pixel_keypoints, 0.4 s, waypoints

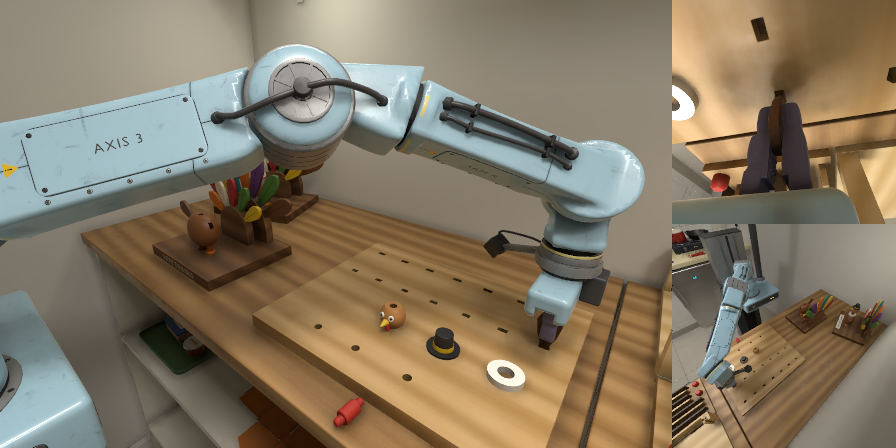R 282 136 477, 1 93 38, 67 -29 69, 6. Base. Camera 363, -1 -93 -38

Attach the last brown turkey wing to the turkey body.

R719481486693614494698605486 B500500500
